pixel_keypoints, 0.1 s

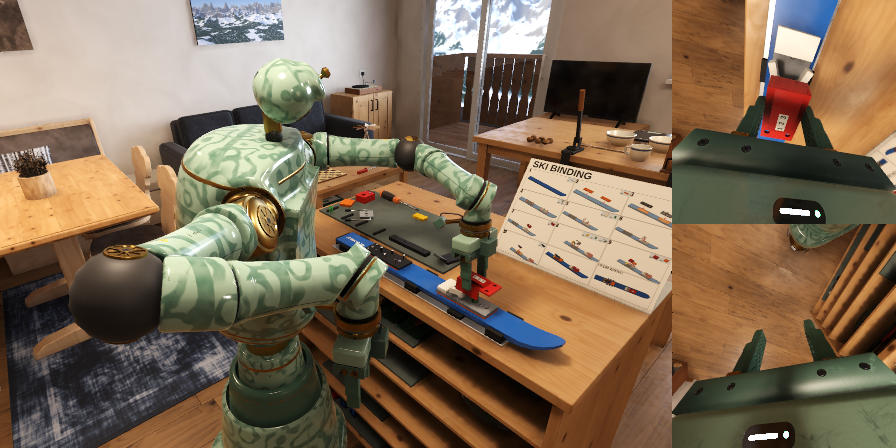R 37 259 659, 4 90 44, 29 -43 85, 54. L 325 131 958, 10 93 36, 78 -30 55, 49. Base. Camera 653, -4 -90 -44

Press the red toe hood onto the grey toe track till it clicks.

R520650500 L637514499644577496628591502 B500500500
